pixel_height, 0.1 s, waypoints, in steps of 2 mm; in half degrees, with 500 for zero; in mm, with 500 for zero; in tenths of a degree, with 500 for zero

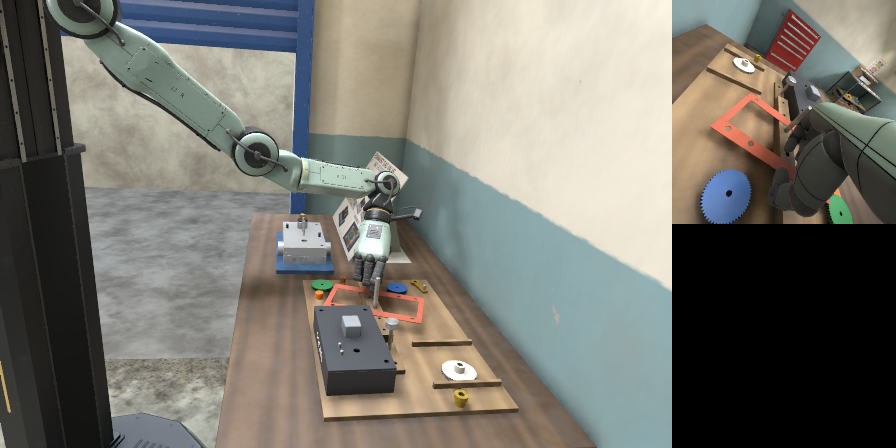R 128 500 989, 0 100 -7, -24 -6 -97, 15, tips 22 32 128, 23 80 130, 8 52 89, -14 49 79. Base. Camera 1343, 2 32 95, 100 -7 0

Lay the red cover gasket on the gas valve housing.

R374292418499500500501t500499500i500500500m500500499r500500500 B500500501
